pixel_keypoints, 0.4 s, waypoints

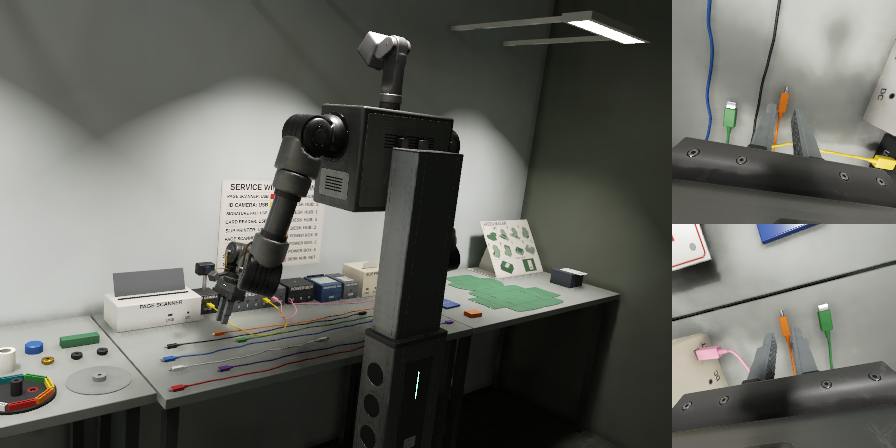R 271 269 2237, 9 95 31, 61 20 -77, 21. L -353 294 1741, -27 96 3, -62 -20 76, 21. Base. Camera 1436, 10 -98 -17

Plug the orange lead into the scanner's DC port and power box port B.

R563573501562610504569614504 L397602506382653502388659502 B500500500
